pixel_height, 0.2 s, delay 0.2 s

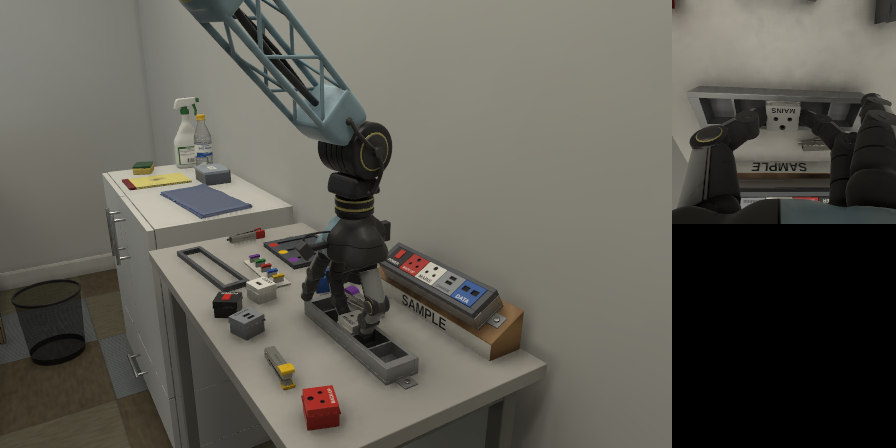R 25 411 766, 0 100 3, -51 -3 86, 39, tips 0 -34 176, 30 106 171, 0 28 178, -30 107 171. Camera 459, 0 32 95, 100 1 0

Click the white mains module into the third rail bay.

R353313050500500500503t500499500i500500500m500501500r500500500
